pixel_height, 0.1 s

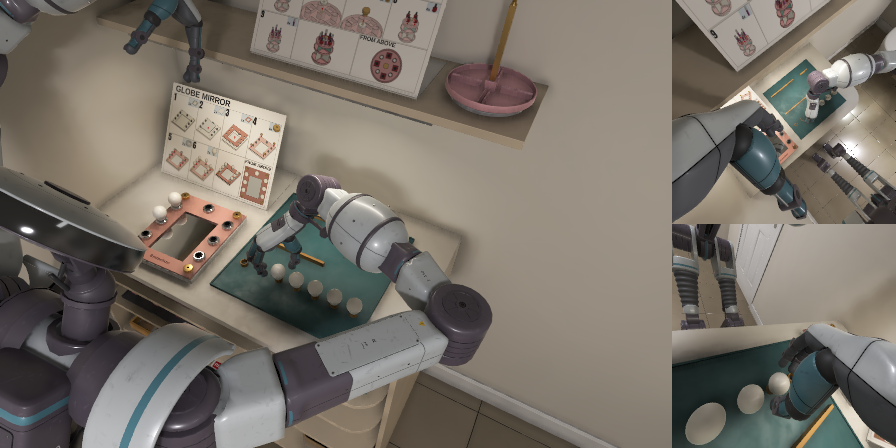R -129 953 801, 1 100 0, -98 1 -20, 54, tips 21 21 153, 34 95 155, 9 95 154. L -325 429 882, -28 74 -61, -54 -65 -53, 119, tips 21 14 152, 30 -130 154, 6 -130 154. Base. Camera 1017, 2 70 71, 100 -3 0

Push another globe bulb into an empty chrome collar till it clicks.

R277266059500500500489t500507500i500492500m500493500 L164060588 B500500500
